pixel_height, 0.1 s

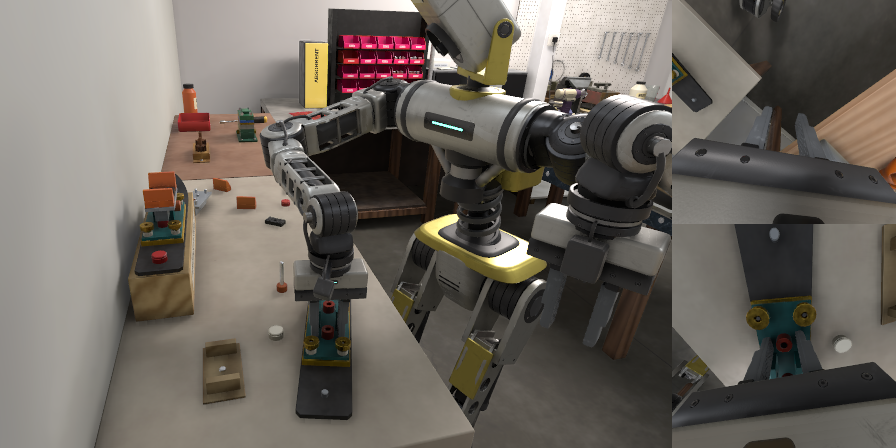R 3 476 606, 0 100 0, -99 0 -13, 32. L 265 298 402, 1 100 1, 75 0 -66, 34. Base. Camera 514, 1 42 91, 100 -3 0

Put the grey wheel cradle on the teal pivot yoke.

R327324047 B500500500
